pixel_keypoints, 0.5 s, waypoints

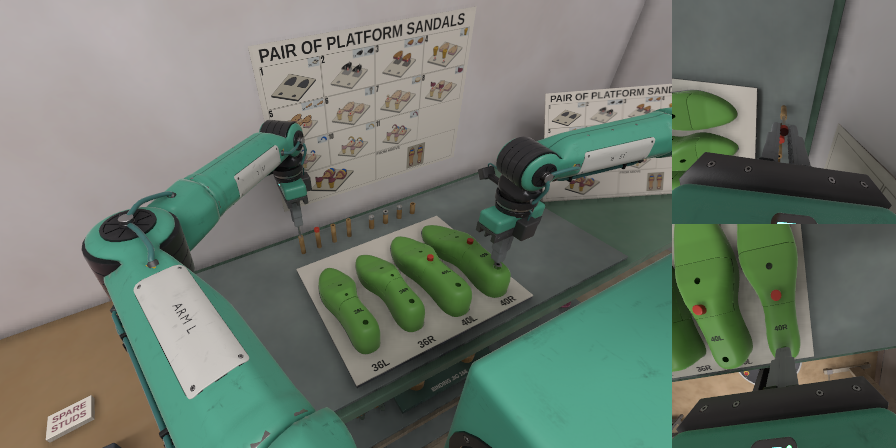R 330 63 680, 8 78 62, 91 -32 28, 0. L -95 -13 814, 8 78 63, -36 -56 75, 12. Base. Camera 614, -8 -78 -62

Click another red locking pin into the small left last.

R632436607614509591632498602 L463421380470488387472496396 B500500500
